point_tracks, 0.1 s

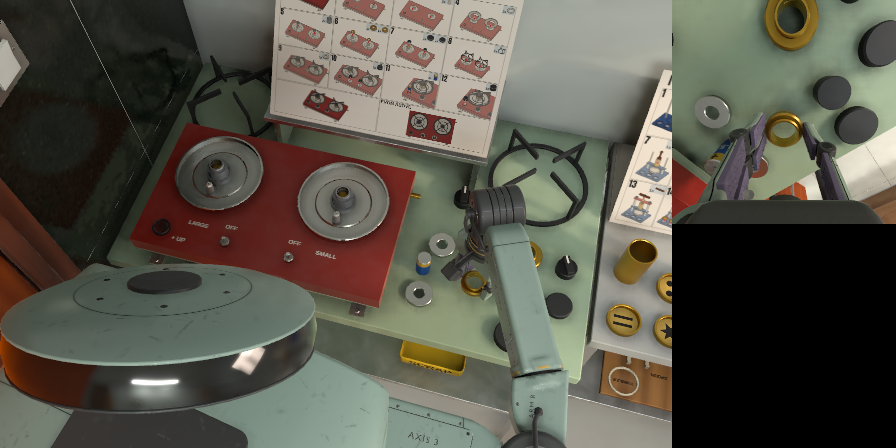R 248 99 1212, 5 49 87, 58 69 -42, 47. Base. Camera 1918, -5 -49 -87
0: (483.9, 248.1, 1.108)
1: (462.1, 265.4, 1.226)
2: (487.1, 292.7, 1.198)
base: (0.000, 0.000, 0.000)

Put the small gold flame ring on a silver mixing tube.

0: (467.9, 228.5, 1.090)
1: (449.1, 250.1, 1.206)
2: (470.5, 273.4, 1.182)
